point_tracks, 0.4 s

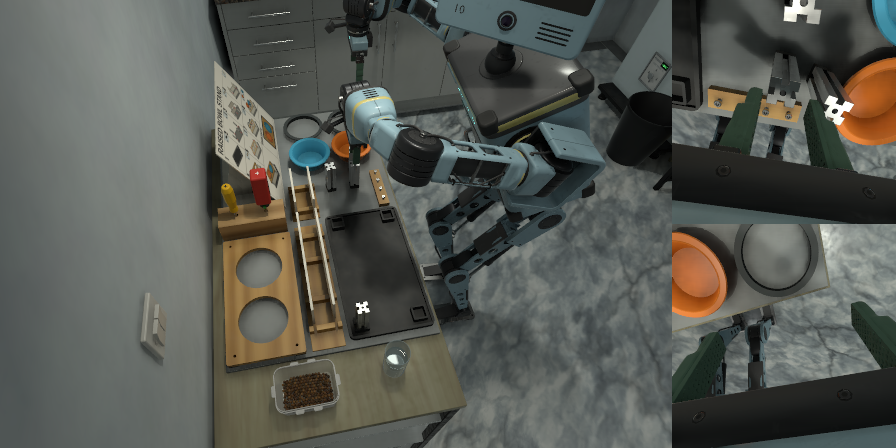R 66 -505 1359, 1 59 81, -11 -80 59, 110. L 55 -206 1246, 2 59 81, -16 -80 58, 38. Base. Camera 1858, -2 -59 -81
0: (356.6, 31.4, 1.262)
1: (358.5, 79.0, 1.321)
2: (352.8, 55.6, 1.397)
10: (354.4, 121.9, 1.150)
11: (351.9, 146.9, 1.263)
12: (355.5, 160.5, 1.230)
base: (0.000, 0.000, 0.000)

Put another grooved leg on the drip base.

0: (356.7, 31.5, 1.262)
1: (358.5, 79.0, 1.321)
2: (352.8, 55.7, 1.397)
10: (354.1, 134.4, 1.185)
11: (351.7, 157.5, 1.299)
12: (355.2, 171.1, 1.265)
